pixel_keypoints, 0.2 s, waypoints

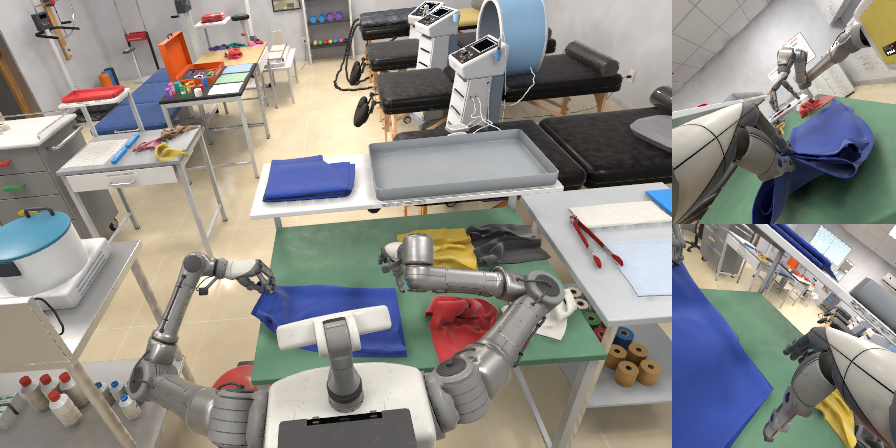R 166 151 1307, 5 73 68, -32 -63 71, 104, tips 9 -10 133, 25 113 135, 7 113 136, -11 113 132. L -208 205 1361, 62 63 46, -78 52 34, 0, tips 16 -38 135, 25 -53 135, 4 -52 136, -11 -51 132. Base. Camera 1028, -10 -81 -57

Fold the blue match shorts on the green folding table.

R557532499564596499548552499t500500500i500500500m500499500r500500500 L406561498431597498435593498t506459480i493521489m502511494 B500500500
